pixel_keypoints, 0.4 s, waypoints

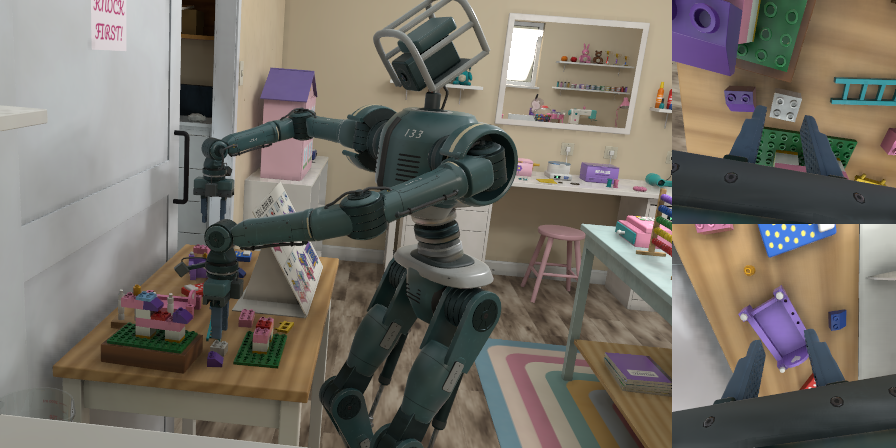R -364 -15 1946, -7 97 25, 100 8 -4, 42. L -251 226 1417, -7 97 24, 11 -23 97, 37. Base. Camera 638, 8 -97 -24

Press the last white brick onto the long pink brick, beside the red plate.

R378432501367490501388492501 L385580502 B500500500
